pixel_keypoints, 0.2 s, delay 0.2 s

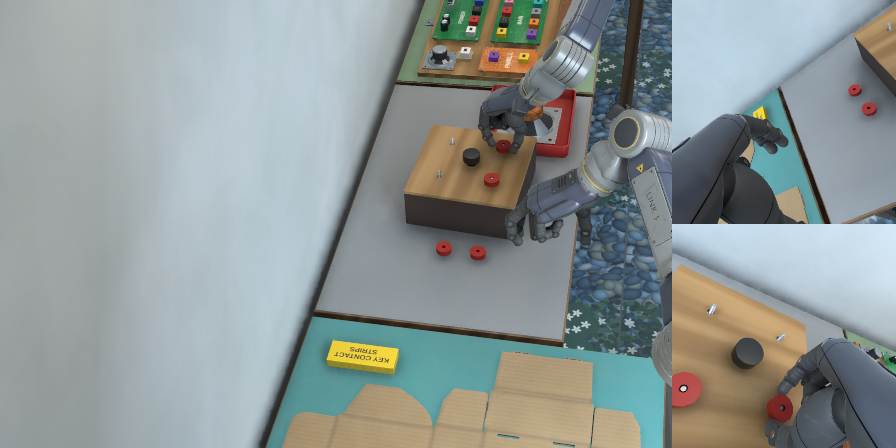R 303 -146 1880, 10 73 67, -78 -36 51, 17, tips 13 25 124, 16 68 125, 6 45 63, -10 41 56, -22 41 51. L 327 19 1560, 10 73 67, 98 4 -20, 84, tips 15 3 125, 24 -96 125, 7 -96 125, -10 -40 66, -21 -39 59. Base. Camera 1288, -10 -73 -67

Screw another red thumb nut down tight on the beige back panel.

R665299501675377506653382496t501497500i499503500m500498509r500499505l500498505 L716426500750518500678514500t500500500i500500500m500500500r500500500l500500500 B500500500
